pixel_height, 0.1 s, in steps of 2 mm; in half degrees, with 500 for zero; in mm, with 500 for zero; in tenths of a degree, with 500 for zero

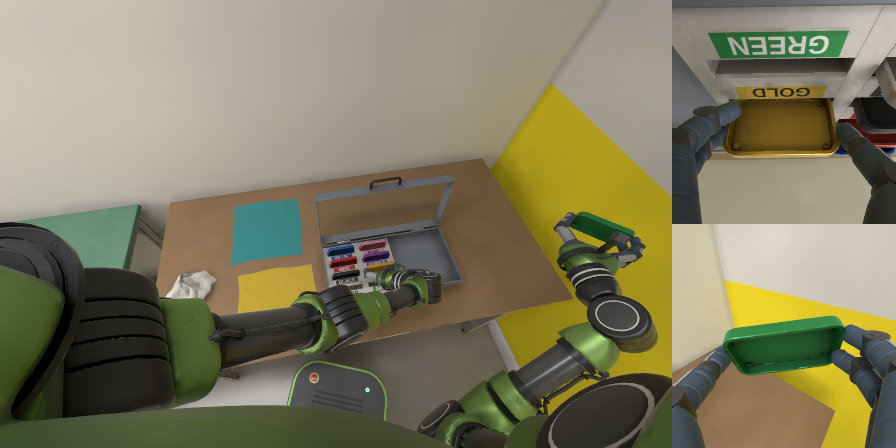R 568 513 302, 70 18 69, 72 -11 -69, 91, tips 0 -55 146, 12 57 146, -12 50 147. L 158 912 379, -12 80 59, -99 -7 -10, 88, tips 0 54 145, 12 -45 148, -12 -57 147. Base. Camera 1825, 0 85 53, 100 0 0

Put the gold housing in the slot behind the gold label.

R597230656500500500485t500511501i500486501m500498500 L380269453500500500485t500490501i500499500m500515501
